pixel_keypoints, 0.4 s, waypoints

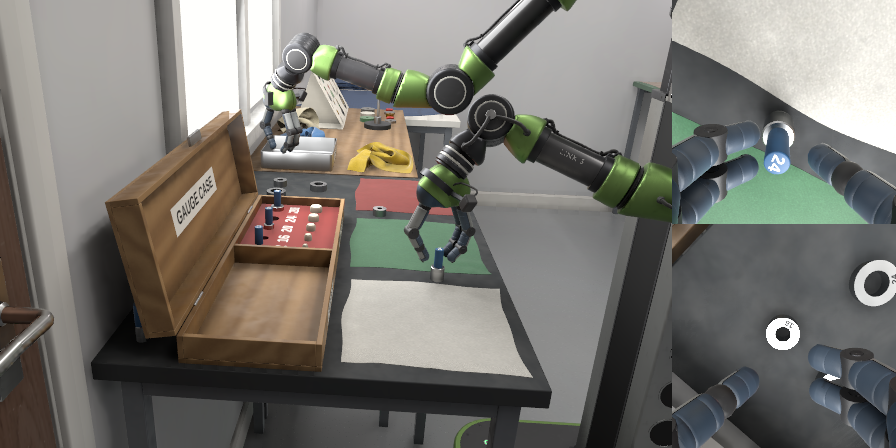R -139 -197 1468, -3 93 36, 78 24 -58, 30, tips 0 -24 146, 12 23 147, -12 23 147. L 173 48 1018, -3 93 37, -96 7 -28, 29, tips 0 24 145, 12 -23 146, -12 -23 146. Base. Camera 464, 3 -93 -36

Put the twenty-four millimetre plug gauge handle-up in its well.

R443307500437378498450383502t500500500i500500500m500500499 L606443501588543502610540500t500496500i500504500m500504500 B500499500
